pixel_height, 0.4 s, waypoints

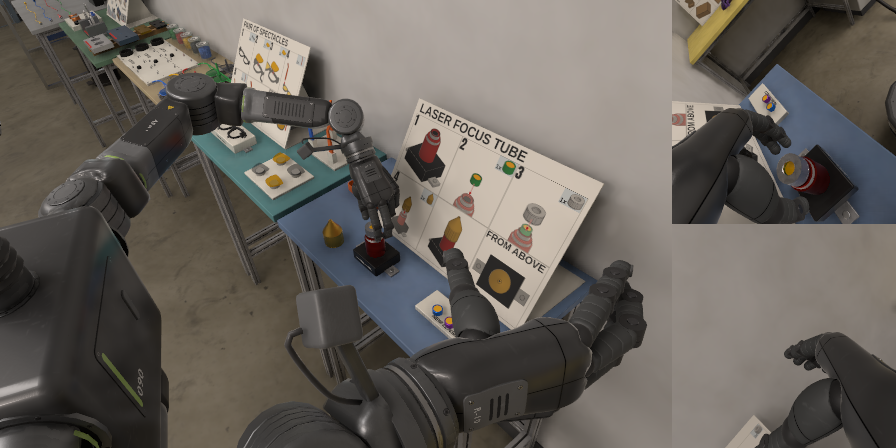R 110 284 243, 36 18 92, 93 -6 -35, 96, tips 15 -12 123, 21 106 124, 4 106 125, -13 107 122, -28 104 102. L -16 654 721, 1 100 0, -40 1 92, 57, tips 15 -11 125, 24 -83 126, 6 -83 125, -10 -40 66, -22 -39 59. Base. Camera 756, -10 66 74, 99 14 0

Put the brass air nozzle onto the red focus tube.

R531269472500500500500t500500500 L359210126500471501501t500500500i500500500m500500500r500500499l500499500 B500500500
